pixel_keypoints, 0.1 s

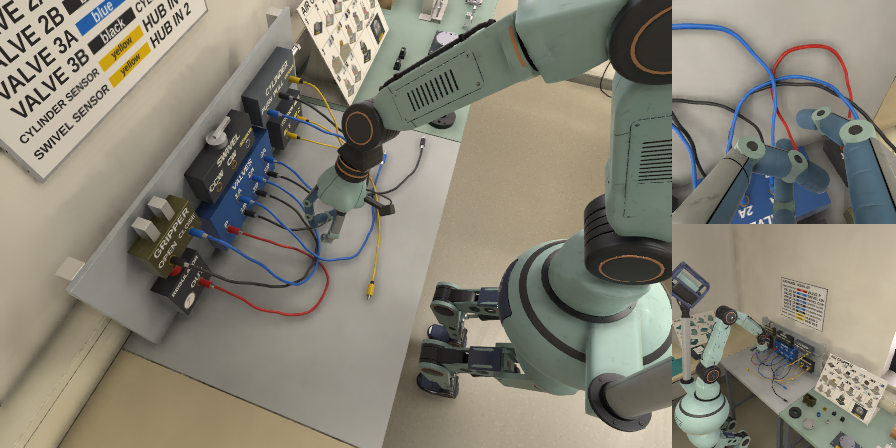R -22 7 753, -31 65 69, -77 26 -59, 32, tips 0 28 103, 19 11 147, -19 11 147. Base. Camera 787, 1 -51 -86

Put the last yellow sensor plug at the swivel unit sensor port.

R517452512508510509491526507t500500500i500500500m500500500 B500500500
